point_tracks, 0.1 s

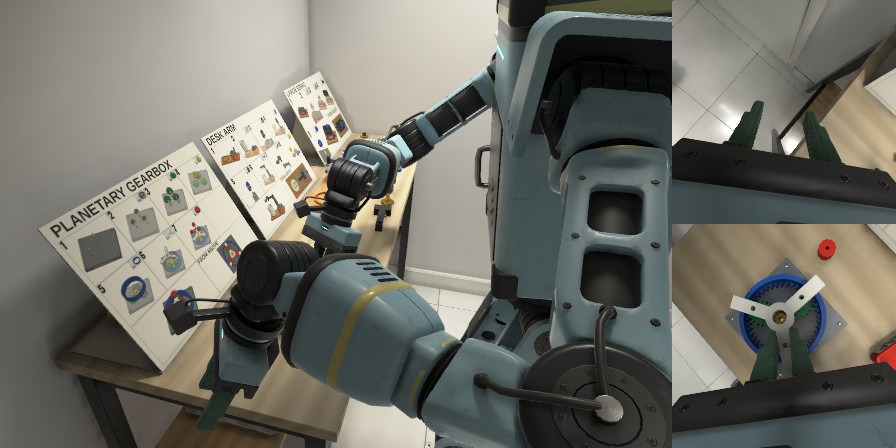R -41 109 830, -32 93 16, -70 -35 62, 15. L -161 222 527, -47 82 33, -23 -47 85, 50. Base. Camera 576, 0 -87 -49
0: (334.2, 221.5, 0.811)
1: (320.7, 281.5, 0.819)
2: (308.8, 273.8, 0.841)
10: (246.2, 329.2, 0.487)
11: (208.7, 377.1, 0.556)
12: (206.9, 423.0, 0.497)
base: (0.000, 0.000, 0.000)

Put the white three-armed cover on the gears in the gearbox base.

0: (333.9, 222.7, 0.812)
1: (318.4, 281.1, 0.825)
2: (311.6, 276.9, 0.837)
10: (246.2, 329.1, 0.487)
11: (208.7, 377.0, 0.556)
12: (206.9, 422.9, 0.497)
